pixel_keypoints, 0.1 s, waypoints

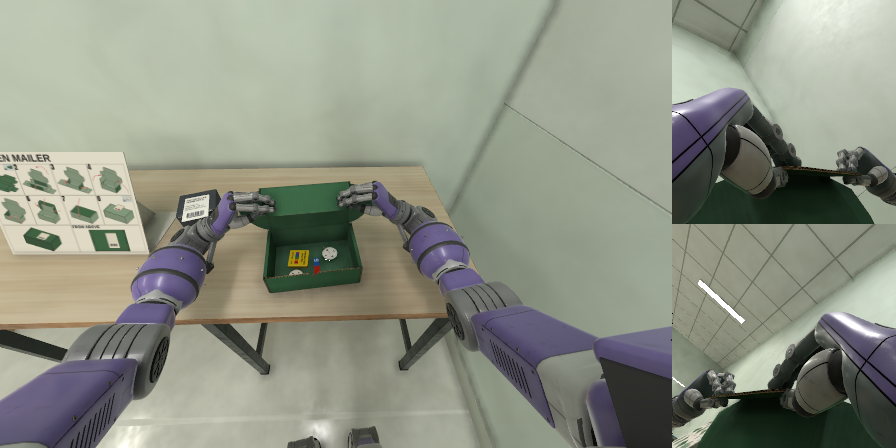R 18 -53 552, -98 2 18, -16 -61 -78, 0, tips 5 44 122, 23 50 124, 10 57 126, -10 43 56. L -159 -39 535, 92 -17 34, -17 64 75, 0, tips 5 -42 122, 24 -48 125, 9 -56 126, -10 -43 56. Base. Camera 571, 0 -69 -73

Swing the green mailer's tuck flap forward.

R557463498508470500506461500t510525488i497491496m494481490r500500500 L378486501433481508433469499t510479491i497508497m496521489r500500500 B500500500
